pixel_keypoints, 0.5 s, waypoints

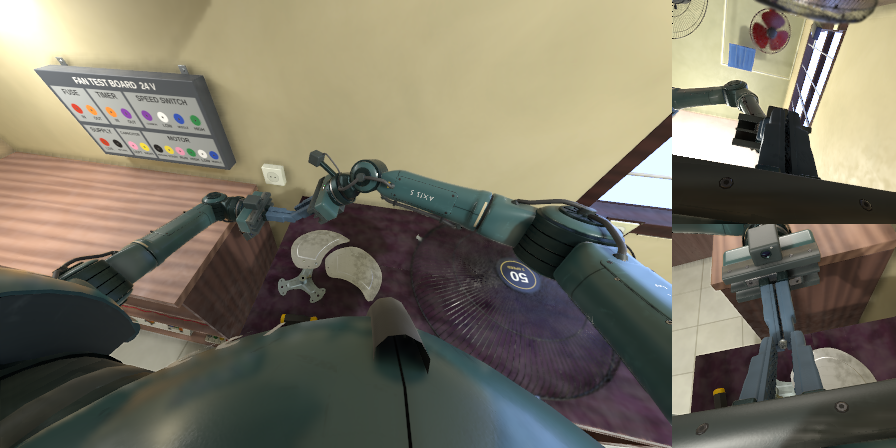R -92 -30 564, -76 31 57, 19 -74 65, 15. L -114 -19 581, 98 13 -13, 18 -73 65, 2. Base. Head 11 49. Camera 1394, 0 -66 -75

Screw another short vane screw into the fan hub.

R497453503460486507463475499 L412479500456485496454490504 B500500500 E500499
